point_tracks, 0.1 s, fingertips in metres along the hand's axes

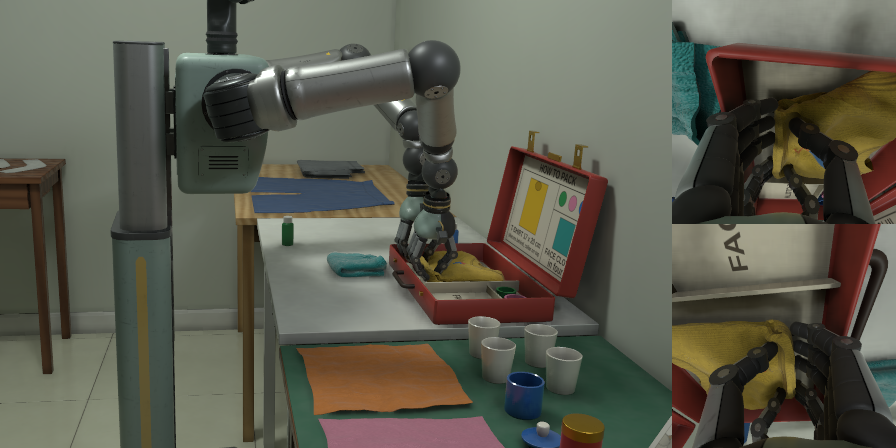R 216 103 1689, -3 93 38, -99 2 -14, 16, tips 0 -16 144, 23 16 146, 0 17 147, -23 16 147. L 200 78 1790, 1 99 10, 99 -3 15, 15, tips 0 15 144, 23 -16 146, 0 -18 147, -23 -15 146. Base. Camera 1312, 3 -97 -24
0: (434.4, 219.3, 1.644)
1: (437.6, 268.1, 1.691)
2: (422.3, 268.6, 1.686)
3 thumb: (0.000, -0.016, 0.144)
4 index: (0.023, 0.016, 0.146)
5 middle: (0.000, 0.017, 0.147)
6 ring: (-0.023, 0.016, 0.147)
10: (417.9, 205.8, 1.778)
11: (425.1, 255.3, 1.792)
12: (410.8, 255.8, 1.787)
13 thumb: (0.000, 0.015, 0.144)
14 index: (0.023, -0.016, 0.146)
15 middle: (0.000, -0.018, 0.147)
16 ring: (-0.023, -0.015, 0.146)
base: (0.000, 0.000, 0.000)

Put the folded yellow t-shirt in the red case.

0: (434.8, 219.2, 1.644)
1: (440.4, 267.9, 1.692)
2: (420.4, 268.5, 1.686)
3 thumb: (0.000, -0.023, 0.145)
4 index: (0.023, 0.021, 0.147)
5 middle: (0.000, 0.021, 0.147)
6 ring: (-0.023, 0.022, 0.147)
10: (419.0, 205.7, 1.778)
11: (428.1, 255.2, 1.793)
12: (409.1, 255.7, 1.786)
13 thumb: (0.000, 0.024, 0.145)
14 index: (0.023, -0.021, 0.147)
15 middle: (0.000, -0.021, 0.147)
16 ring: (-0.023, -0.021, 0.146)
